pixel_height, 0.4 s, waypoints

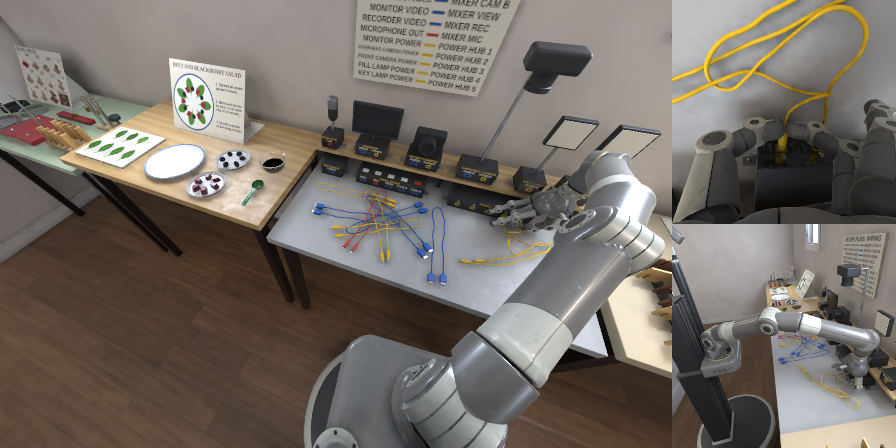R 677 680 517, -19 98 2, -94 -19 27, 0, tips 0 -11 158, 30 109 169, 0 12 159, -30 110 168. Base. Head 16 52. Camera 701, 0 79 62, 100 0 0

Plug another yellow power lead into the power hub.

R520226022500500500515t500491499i500515488m500505501r500514489 B500500500 E500500
